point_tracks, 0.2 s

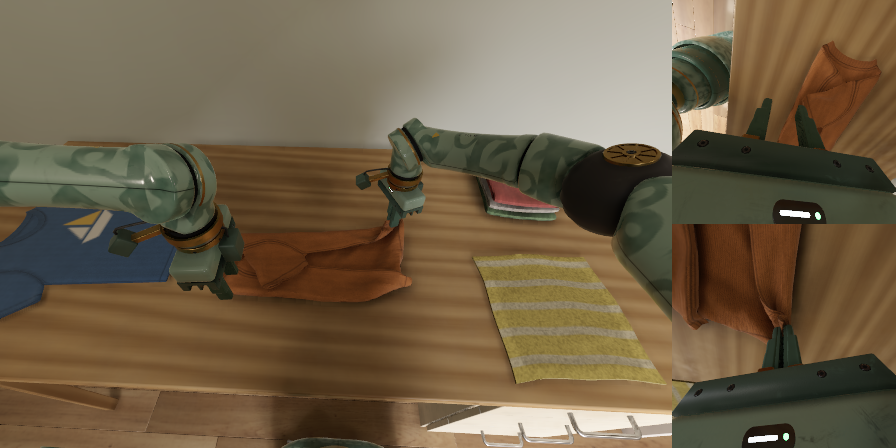R 135 -9 668, -1 65 76, -37 -71 60, 3. L -175 91 453, 0 65 76, -4 -76 65, 34. Base. Head 3 50. Camera 1358, 0 -64 -77
0: (401.4, 180.9, 0.577)
1: (394.2, 222.7, 0.661)
2: (389.5, 216.0, 0.675)
10: (198.9, 233.2, 0.362)
11: (229.9, 265.4, 0.470)
12: (222.8, 295.2, 0.435)
base: (0.000, 0.000, 0.000)
head: (0.054, 0.871)

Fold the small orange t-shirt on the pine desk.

0: (405.6, 182.8, 0.571)
1: (397.2, 224.7, 0.656)
2: (391.2, 218.0, 0.669)
10: (198.8, 233.3, 0.362)
11: (229.8, 265.4, 0.470)
12: (222.8, 295.2, 0.435)
head: (0.054, 0.873)
